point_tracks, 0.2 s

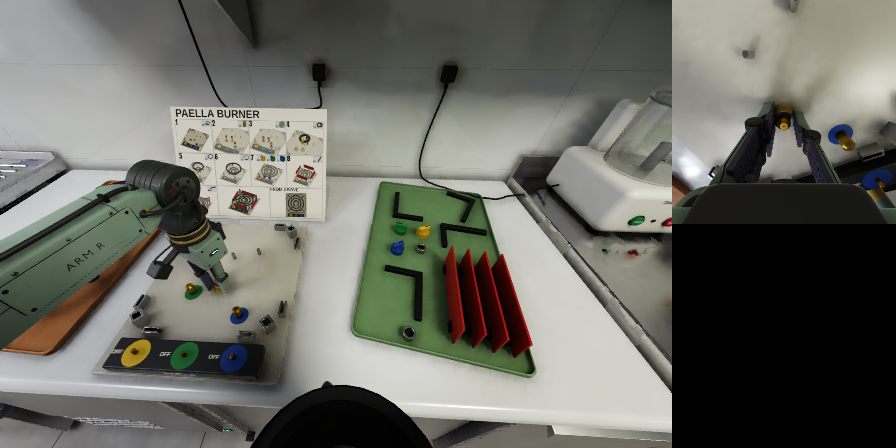R -251 124 532, 0 73 68, 87 33 -35, 23. Base. Head 3 43. Camera 488, 0 -73 -68
0: (196.7, 242.9, 0.450)
1: (211.0, 276.7, 0.540)
2: (225.2, 285.0, 0.524)
base: (0.000, 0.000, 0.000)
head: (0.052, 0.750)

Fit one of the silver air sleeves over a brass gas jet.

0: (196.7, 242.6, 0.450)
1: (214.6, 278.7, 0.535)
2: (221.2, 282.6, 0.528)
head: (0.055, 0.749)
